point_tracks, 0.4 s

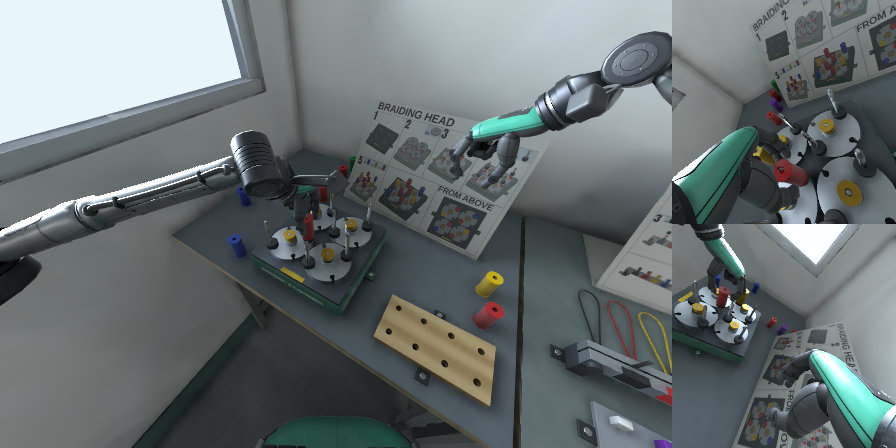R 267 -92 441, 1 71 70, -70 -50 51, 37, tips 15 21 124, 24 73 125, 6 73 125, -10 40 66, -21 39 59. L -63 -7 493, 0 71 70, -21 69 -69, 38, tips 15 -20 125, 24 -73 126, 6 -73 125, -10 -41 61, -21 -39 57. Base. Head 1 36. Camera 468, 0 -71 -71
0: (502.6, 111.4, 0.357)
1: (486.0, 182.0, 0.426)
2: (456.7, 170.5, 0.456)
3: (0.015, 0.021, 0.124)
4: (0.024, 0.073, 0.125)
5: (0.006, 0.073, 0.125)
6: (-0.010, 0.040, 0.066)
7: (-0.021, 0.039, 0.059)
10: (300.1, 172.6, 0.408)
11: (302.0, 229.3, 0.473)
12: (310.0, 211.3, 0.513)
13: (0.015, -0.020, 0.125)
14: (0.024, -0.073, 0.126)
15: (0.006, -0.073, 0.125)
16: (-0.010, -0.041, 0.061)
17: (-0.021, -0.039, 0.057)
base: (0.000, 0.000, 0.000)
head: (0.017, 0.628)

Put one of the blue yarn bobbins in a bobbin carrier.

0: (502.4, 111.3, 0.357)
1: (485.9, 181.9, 0.426)
2: (456.5, 170.4, 0.456)
6: (-0.010, 0.040, 0.065)
10: (280.3, 151.6, 0.381)
11: (285.2, 215.0, 0.445)
12: (295.1, 197.0, 0.486)
13: (0.015, -0.019, 0.125)
15: (0.006, -0.074, 0.125)
16: (-0.010, -0.040, 0.066)
17: (-0.021, -0.039, 0.059)
head: (0.020, 0.629)
